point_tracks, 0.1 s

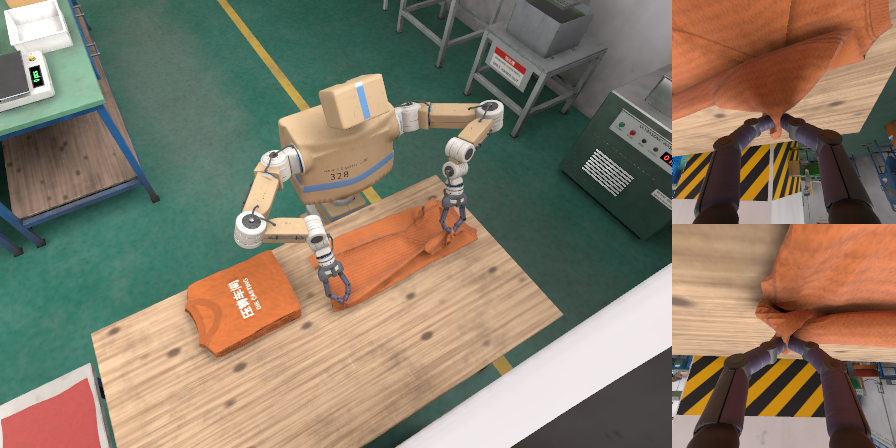R 20 264 1410, 34 90 27, 86 -42 29, 0, tips 0 -5 146, 0 12 147. L 441 19 1500, 10 91 41, 98 -16 12, 1, tips 0 1 144, 0 -16 145. Base. Camera 2178, 1 -55 -83
0: (328.9, 268.4, 1.377)
1: (338.4, 299.2, 1.407)
2: (343.2, 296.6, 1.413)
3: (0.000, -0.005, 0.146)
4: (0.000, 0.012, 0.147)
10: (453.4, 198.4, 1.451)
11: (455.2, 227.7, 1.501)
12: (450.0, 228.6, 1.499)
13: (0.000, 0.001, 0.144)
14: (0.000, -0.016, 0.145)
base: (0.000, 0.000, 0.000)

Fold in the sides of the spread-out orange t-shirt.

0: (329.8, 270.6, 1.373)
1: (339.6, 301.5, 1.402)
2: (344.4, 298.8, 1.408)
3: (0.000, 0.027, 0.122)
4: (0.000, -0.037, 0.110)
10: (456.8, 202.6, 1.441)
11: (459.8, 232.6, 1.486)
12: (454.7, 233.6, 1.483)
13: (0.000, -0.027, 0.123)
14: (0.000, 0.027, 0.116)
